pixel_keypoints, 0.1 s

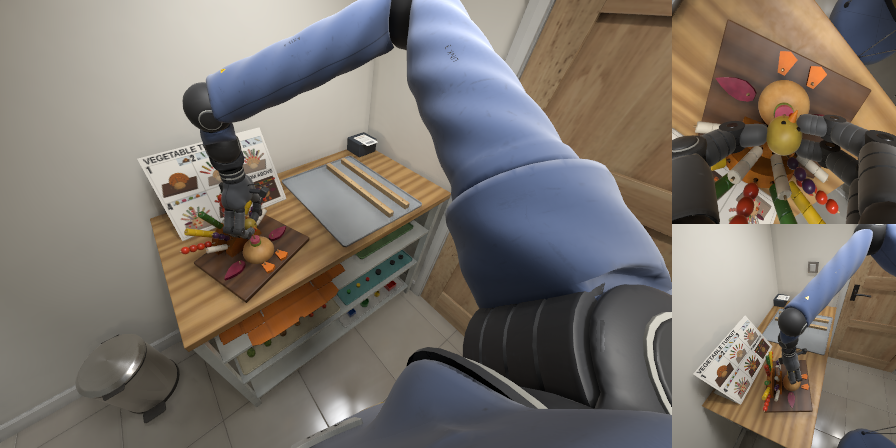R -260 10 754, 0 72 69, -23 68 -70, 28, tips 0 -28 158, 15 23 160, -15 23 160. Base. Camera 666, 0 -72 -69

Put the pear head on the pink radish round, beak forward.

R404458503417498496413510509t500506498i500495498m500494498 B500500500
